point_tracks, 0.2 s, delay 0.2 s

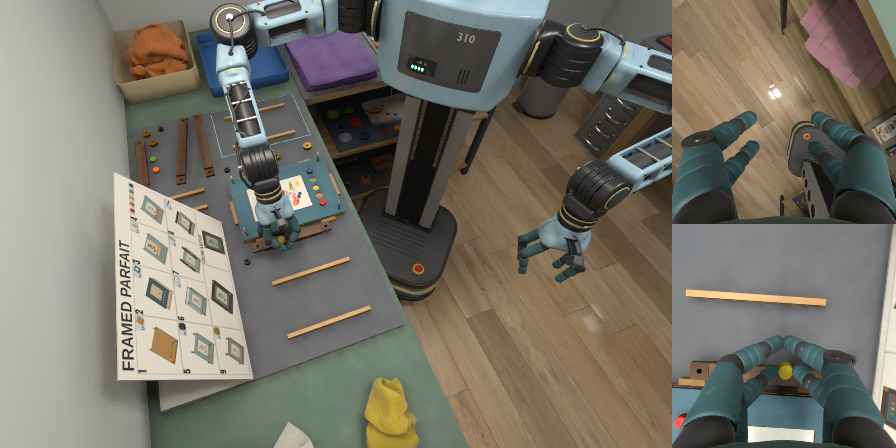R -128 43 913, 14 77 62, -91 34 -22, 0, tips 19 -7 130, 19 6 130, -19 17 131, -19 -14 131. L 430 88 782, -5 69 72, -97 -22 14, 56, tips 19 36 131, 19 -36 131, -19 -36 131, -19 36 131. Base. Camera 1636, -1 -54 -84
0: (270.5, 201.2, 0.838)
1: (286.4, 239.3, 0.915)
2: (278.7, 242.2, 0.911)
3: (0.019, -0.007, 0.130)
4: (0.019, 0.006, 0.130)
5: (-0.019, 0.017, 0.131)
6: (-0.019, -0.014, 0.131)
10: (568.6, 225.7, 0.695)
11: (521.1, 260.7, 0.787)
12: (558.9, 269.2, 0.776)
13: (0.019, 0.036, 0.131)
14: (0.019, -0.036, 0.131)
15: (-0.019, -0.036, 0.131)
16: (-0.019, 0.036, 0.131)
base: (0.000, 0.000, 0.000)

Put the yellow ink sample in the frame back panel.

0: (283.4, 164.1, 0.872)
1: (304.2, 196.9, 0.960)
2: (300.1, 202.4, 0.951)
3: (0.019, -0.005, 0.129)
4: (0.019, 0.003, 0.129)
5: (-0.019, 0.010, 0.129)
6: (-0.019, -0.007, 0.129)
10: (568.4, 225.2, 0.695)
11: (521.0, 260.3, 0.787)
12: (558.9, 268.8, 0.776)
13: (0.019, 0.037, 0.131)
14: (0.019, -0.036, 0.130)
15: (-0.019, -0.036, 0.130)
16: (-0.019, 0.036, 0.130)
